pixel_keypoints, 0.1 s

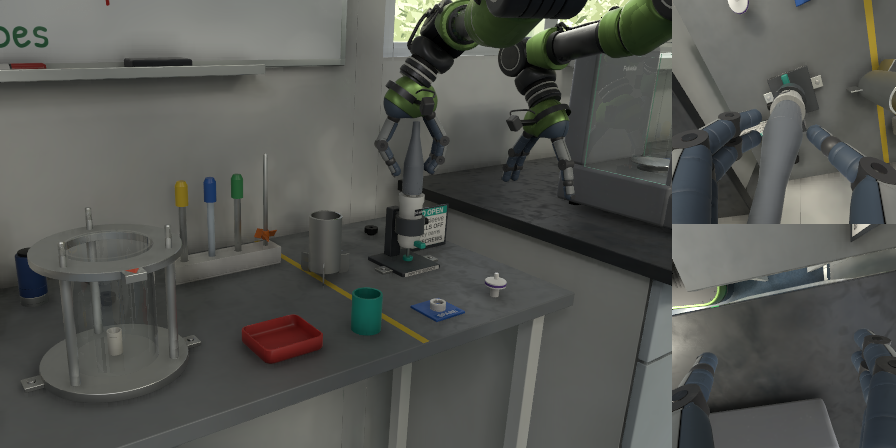R 380 -79 1237, -3 95 30, -49 -28 83, 126, tips 0 -75 146, 12 74 147, -12 74 147. L 134 -101 1148, 7 94 32, -98 12 -14, 43, tips 0 31 145, 12 -29 146, -12 -29 147. Base. Camera 436, 3 -95 -31

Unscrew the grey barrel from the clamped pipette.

R708341500 L576308505559410515593414484t500501500i500500500m500500500 B500500500
